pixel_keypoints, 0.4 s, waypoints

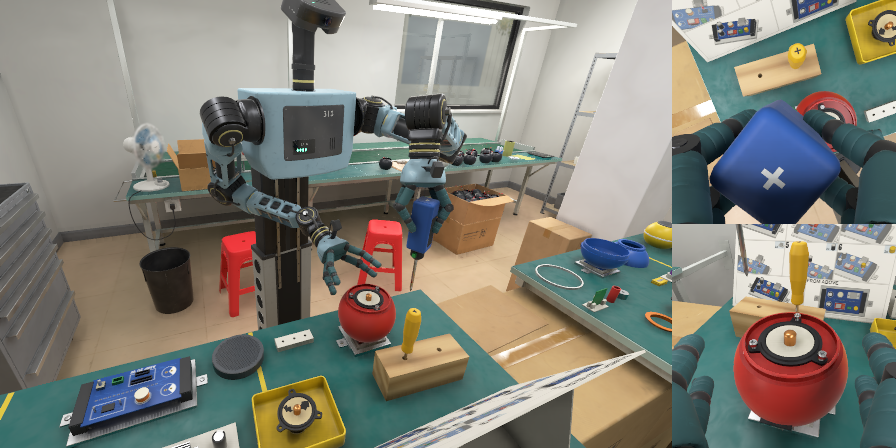R 48 131 808, 56 62 -54, -80 23 -56, 112, tips 19 -66 131, 19 66 131, -19 66 131, -19 -66 131. L 173 2 664, -1 99 16, -100 0 -4, 30, tips 19 21 129, 19 -25 131, -19 -16 129, -19 12 127. Base. Camera 614, 4 -90 -43

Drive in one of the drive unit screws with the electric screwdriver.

R490533511534569508493593512i500500500r500499499 L586411499575499499591499498t498478491i502536483m502527484r502477487 B500500500
